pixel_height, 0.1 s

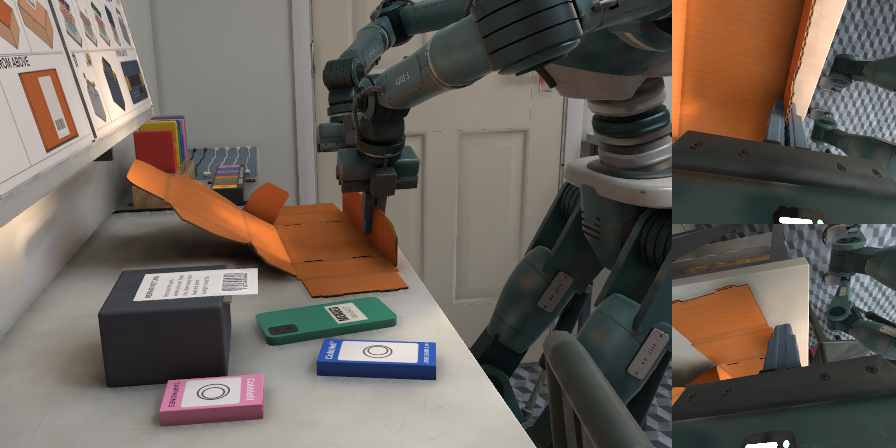R 22 264 1227, 5 97 -25, 98 0 19, 0. L 47 270 1007, -8 94 34, 98 1 21, 3. Base. Camera 302, -1 26 97, 100 3 0

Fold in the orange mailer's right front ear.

R357192038500500500501 L371225028499500499497 B500500500
